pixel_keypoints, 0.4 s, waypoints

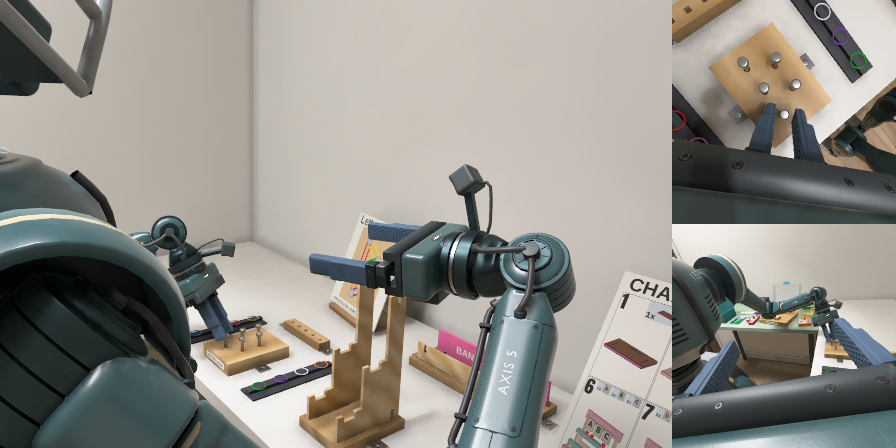R 18 26 658, -83 -10 56, 56 -28 78, 110. L -213 200 1087, 46 88 12, -21 23 -95, 20. Base. Camera 530, 3 -97 -25

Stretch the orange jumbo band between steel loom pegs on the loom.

R612554500 L356572500 B500500500
